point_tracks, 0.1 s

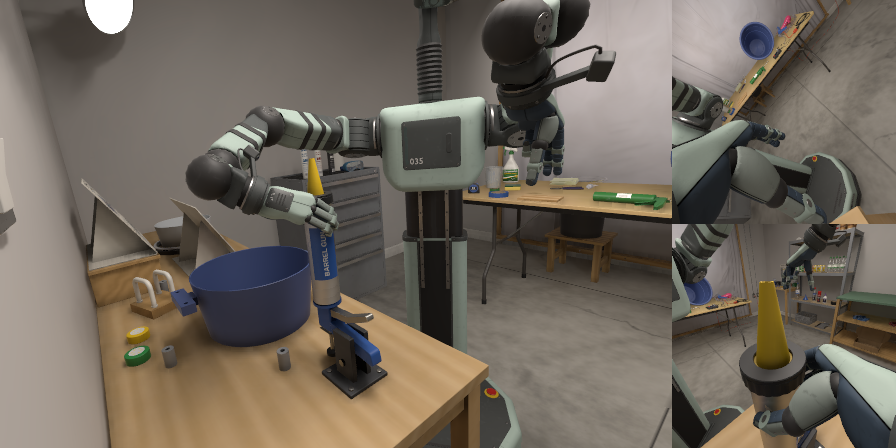R -31 -5 614, 45 42 78, 86 4 -51, 46, tips 12 8 104, 17 66 105, 3 67 105, -10 64 102. L 298 -73 483, 9 96 26, -71 24 -66, 81, tips 13 11 103, 20 -89 104, 5 -89 105, -8 -34 56. Base. Camera 433, -10 -97 -24
0: (280.3, 186.8, 0.520)
1: (303.6, 219.5, 0.631)
2: (333.6, 220.9, 0.597)
3: (0.012, 0.008, 0.104)
4: (0.017, 0.066, 0.105)
5: (0.003, 0.067, 0.105)
6: (-0.010, 0.064, 0.102)
10: (547.9, 83.2, 0.452)
11: (530.6, 177.6, 0.449)
12: (551.7, 167.7, 0.516)
13: (0.013, 0.011, 0.103)
14: (0.020, -0.089, 0.104)
15: (0.005, -0.089, 0.105)
16: (-0.008, -0.034, 0.056)
base: (0.000, 0.000, 0.000)

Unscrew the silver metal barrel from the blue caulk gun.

0: (279.3, 187.4, 0.524)
1: (303.1, 219.2, 0.635)
2: (332.4, 220.7, 0.601)
3: (0.012, 0.007, 0.104)
10: (547.2, 83.1, 0.453)
11: (530.0, 177.2, 0.450)
12: (551.2, 167.4, 0.517)
13: (0.013, 0.010, 0.103)
15: (0.006, -0.090, 0.105)
16: (-0.008, -0.033, 0.056)
